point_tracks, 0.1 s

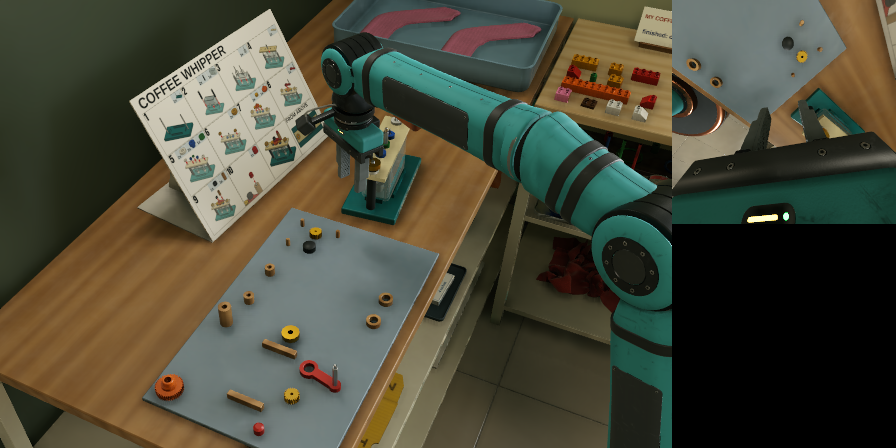R 28 -81 1320, 0 74 67, -56 -55 61, 39. Camera 980, 1 -75 -67
0: (352.2, 119.3, 1.240)
1: (360.9, 185.3, 1.302)
2: (341.4, 168.0, 1.339)

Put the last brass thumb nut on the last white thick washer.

0: (340.8, 140.8, 1.213)
1: (352.4, 205.8, 1.278)
2: (327.6, 190.2, 1.308)
